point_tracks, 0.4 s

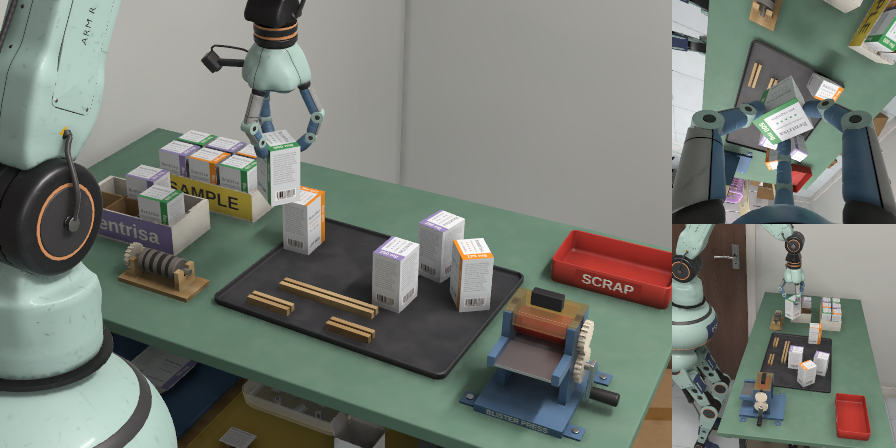R -84 -120 1471, -1 85 52, 59 -41 69, 50, tips 0 -33 146, 28 17 146, -29 17 146. Base. Camera 843, 0 -88 -48
0: (275.0, 60.5, 1.408)
1: (260.7, 148.1, 1.447)
2: (291.5, 130.5, 1.495)
3: (0.000, -0.033, 0.146)
4: (0.028, 0.017, 0.146)
5: (-0.029, 0.017, 0.146)
base: (0.000, 0.000, 0.000)

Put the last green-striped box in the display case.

0: (214.1, 42.9, 1.465)
1: (207.7, 126.3, 1.508)
2: (226.0, 111.1, 1.551)
3: (0.000, -0.025, 0.144)
4: (0.018, 0.011, 0.143)
5: (-0.020, 0.011, 0.144)
